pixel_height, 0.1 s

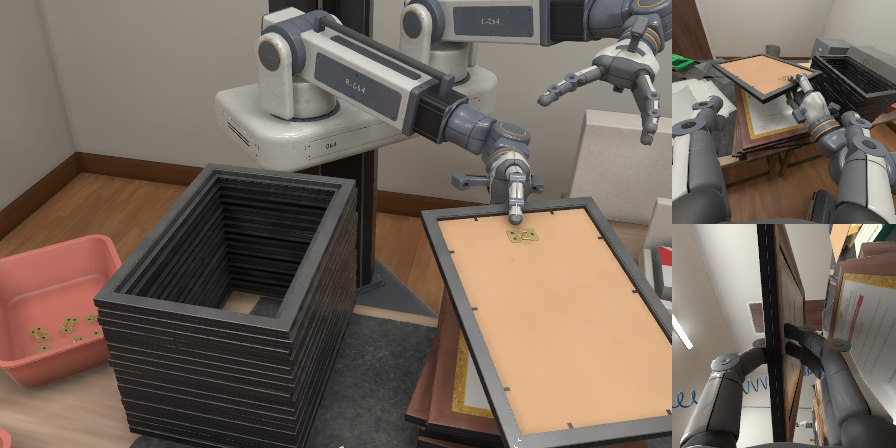R 229 475 709, -17 -6 -98, 0 100 -6, 0, tips 0 -9 144, 12 5 145, -12 7 146. L 371 392 864, -56 33 -76, -82 -9 57, 126, tips 0 75 145, 12 -74 147, -12 -74 147. Camera 730, 0 56 83, 100 1 0

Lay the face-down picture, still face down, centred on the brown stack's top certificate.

R523216236496512500500t500529480i500478488m500475486 L596113338500500500500
